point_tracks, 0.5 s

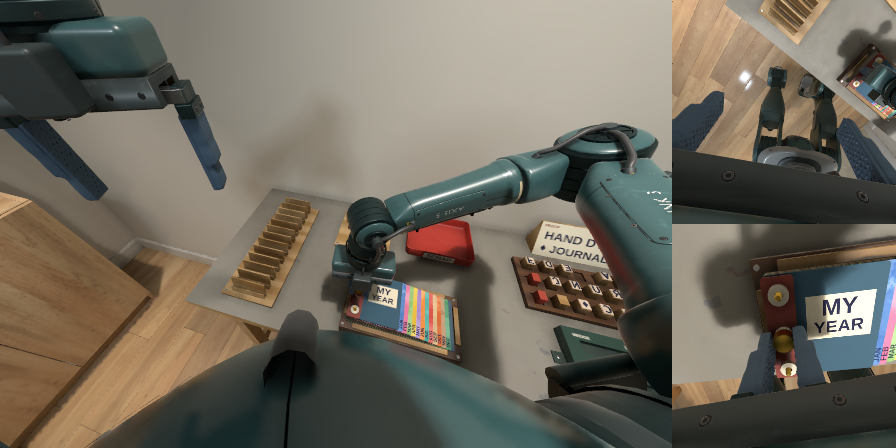R 51 142 488, 0 69 73, 99 12 -12, 19. L -184 -44 228, 0 69 73, 99 -10 10, 110. Base. Head -8 47. Camera 534, 0 -69 -73
0: (363.3, 256.0, 0.401)
1: (349.4, 286.6, 0.490)
2: (367.1, 289.4, 0.486)
10: (41.2, 20.8, 0.141)
11: (220.1, 174.0, 0.234)
12: (83.5, 184.9, 0.222)
base: (0.000, 0.000, 0.000)
head: (-0.140, 0.812)

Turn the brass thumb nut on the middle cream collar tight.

0: (362.5, 256.0, 0.401)
1: (355.0, 282.0, 0.498)
2: (360.5, 294.4, 0.478)
10: (40.4, 20.3, 0.140)
11: (219.9, 173.8, 0.234)
12: (83.2, 184.7, 0.221)
